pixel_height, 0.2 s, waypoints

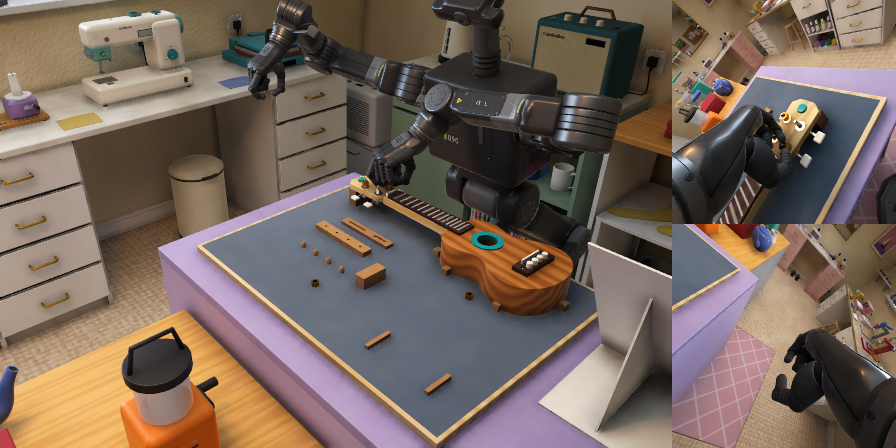R -177 508 1490, 0 100 0, -76 0 -65, 10, tips 18 29 107, 18 65 107, 6 44 74, -10 40 66, -22 39 59. L 111 613 1192, -4 100 0, 98 4 17, 5, tips 17 -32 106, 18 -59 109, 7 -45 63, -10 -42 56, -22 -42 51. Base. Camera 686, 0 51 86, 100 1 0

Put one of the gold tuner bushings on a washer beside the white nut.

R268098179500500500501t500500499i500500500m500500500r500500500l500500499 L388187074500500500503t500502500i500498500m500500500r499500501l500500500 B500500500
